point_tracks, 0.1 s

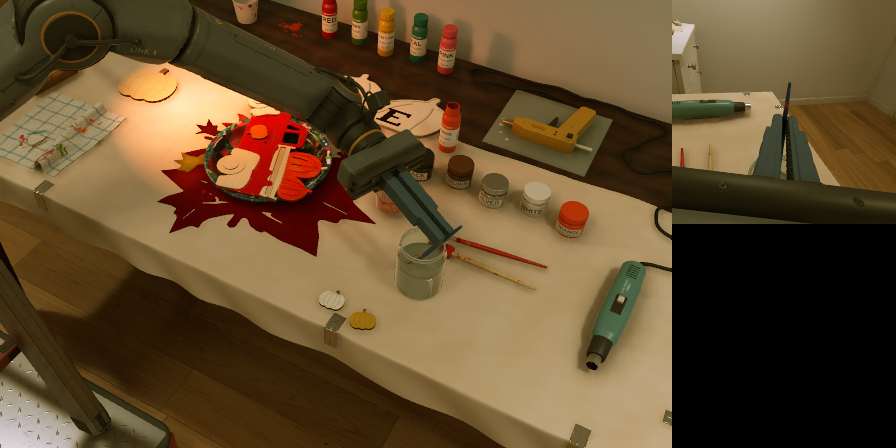R 149 14 1068, 57 73 -36, -80 42 -42, 7. Camera 930, 0 -69 -73
0: (388.9, 172.9, 1.111)
1: (446.2, 228.5, 1.073)
2: (432.3, 236.4, 1.062)

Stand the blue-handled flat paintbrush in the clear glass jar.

0: (387.5, 177.8, 1.121)
1: (442.5, 234.1, 1.082)
2: (432.0, 240.1, 1.074)
